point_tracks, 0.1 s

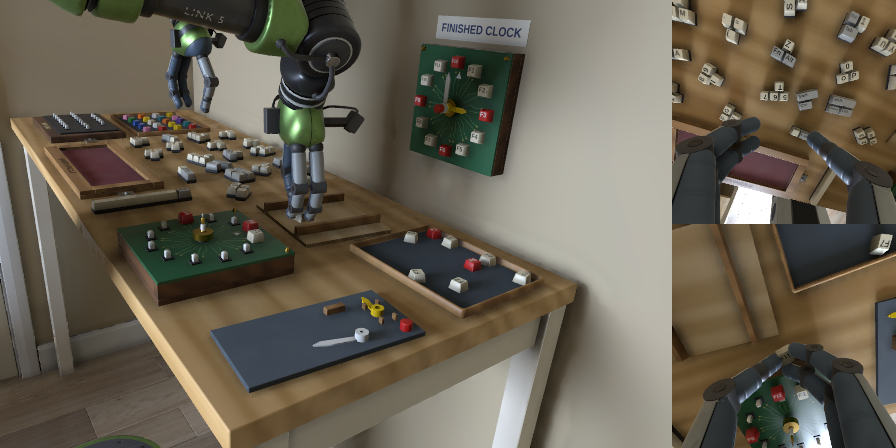R -50 -23 713, -3 94 34, 38 33 -87, 3, tips 0 -11 145, 12 13 147, -12 4 145. L -278 -239 1031, -6 93 36, 77 27 -58, 50, tips 0 34 145, 12 -34 146, -12 -33 147. Base. Camera 1129, 6 -93 -37
0: (298.8, 116.3, 0.672)
1: (295.2, 203.3, 0.723)
2: (300.5, 208.2, 0.703)
3: (0.000, -0.011, 0.145)
4: (0.012, 0.013, 0.147)
5: (-0.012, 0.004, 0.145)
10: (190.4, 35.8, 0.987)
11: (204.3, 103.3, 1.010)
12: (182.1, 98.3, 1.051)
13: (0.000, 0.034, 0.145)
14: (0.012, -0.034, 0.146)
15: (-0.012, -0.033, 0.147)
base: (0.000, 0.000, 0.000)

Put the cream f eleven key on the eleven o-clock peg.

0: (246.8, 109.9, 0.677)
1: (248.5, 197.1, 0.726)
2: (249.3, 201.4, 0.708)
3: (0.000, -0.003, 0.142)
4: (0.012, 0.002, 0.143)
5: (-0.012, 0.003, 0.145)
10: (190.4, 35.8, 0.987)
11: (204.2, 103.3, 1.010)
12: (182.1, 98.3, 1.051)
15: (-0.012, -0.034, 0.147)
